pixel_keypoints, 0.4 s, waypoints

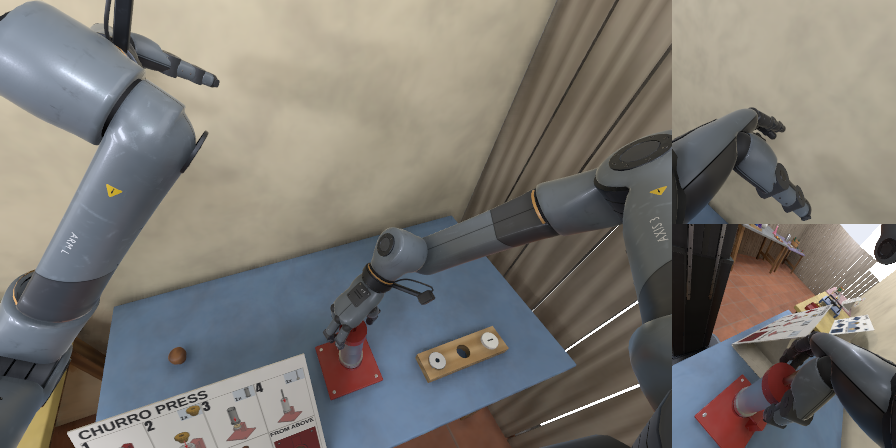R 40 229 665, 0 67 74, -84 41 -36, 67, tips 17 5 124, 27 88 125, 6 88 125, -13 40 67. L -221 -214 417, 32 -25 91, 89 41 -20, 96, tips 17 13 122, 29 -106 123, 6 -107 125, -18 -107 121. Base. Camera 1696, 0 -68 -74

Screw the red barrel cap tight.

R519614502517629517516681484t500500500i500500500m500501500r500500500 L240224500371283500304245500 B500500500
